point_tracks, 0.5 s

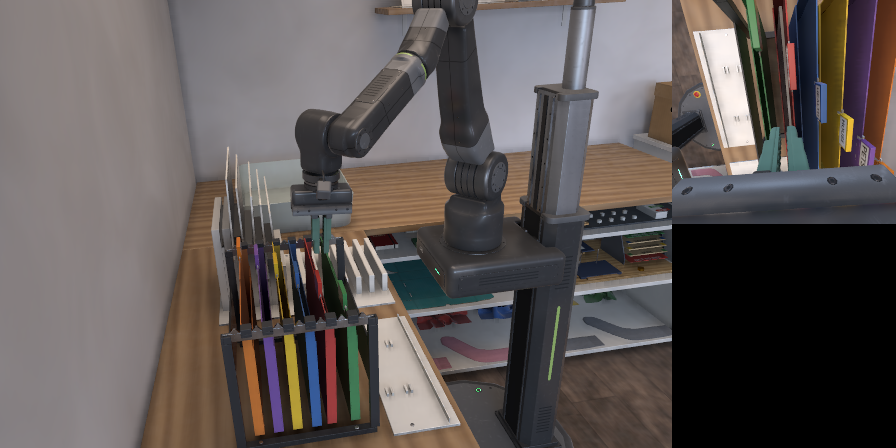R -29 43 1059, -1 93 38, -99 5 -16, 7. Base. Camera 766, -5 -92 -40
0: (320.2, 186.1, 1.013)
1: (326.9, 244.6, 1.061)
2: (313.1, 245.4, 1.056)
base: (0.000, 0.000, 0.000)

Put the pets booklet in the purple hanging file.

0: (290.5, 147.0, 1.069)
1: (298.7, 204.2, 1.117)
2: (284.7, 204.8, 1.113)
